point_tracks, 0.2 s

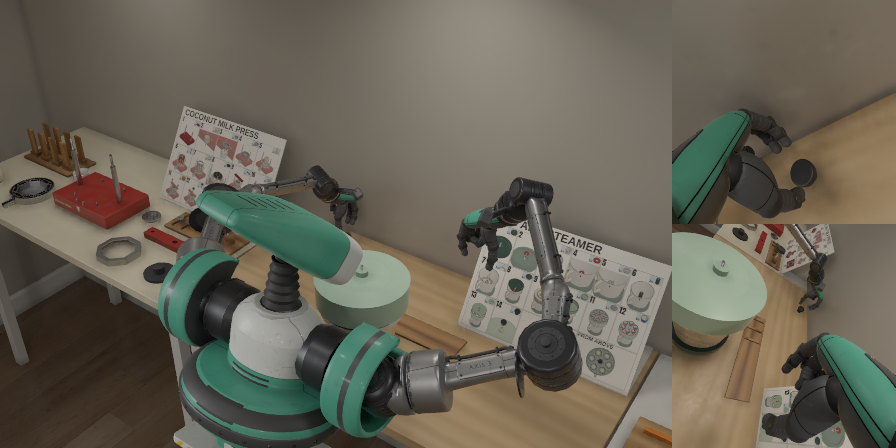R 294 69 1592, 2 85 53, -61 -41 68, 35, tips 15 12 125, 15 81 126, 6 44 74, -10 40 66, -21 39 60. L 25 4 2175, 2 85 53, -48 47 -74, 50, tips 15 -15 125, 24 -79 126, 6 -79 125, -10 -40 66, -22 -39 59. Base. Camera 1234, -2 -84 -54
0: (480.2, 206.9, 1.528)
1: (485.4, 262.1, 1.573)
2: (466.1, 250.5, 1.611)
3: (0.015, 0.012, 0.125)
4: (0.015, 0.081, 0.126)
5: (0.006, 0.044, 0.074)
6: (-0.010, 0.040, 0.066)
7: (-0.021, 0.039, 0.060)
10: (343.5, 187.7, 2.111)
11: (338.1, 230.2, 2.149)
12: (349.5, 218.6, 2.201)
13: (0.015, -0.015, 0.125)
14: (0.024, -0.079, 0.126)
15: (0.006, -0.079, 0.125)
16: (-0.010, -0.040, 0.066)
17: (-0.022, -0.039, 0.059)
base: (0.000, 0.000, 0.000)

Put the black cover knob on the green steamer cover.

0: (480.6, 207.0, 1.530)
1: (485.7, 262.1, 1.575)
2: (466.5, 250.6, 1.613)
5: (0.006, 0.044, 0.073)
10: (343.7, 187.9, 2.113)
11: (338.3, 230.5, 2.151)
12: (349.8, 218.9, 2.203)
16: (-0.010, -0.039, 0.065)
17: (-0.021, -0.039, 0.059)
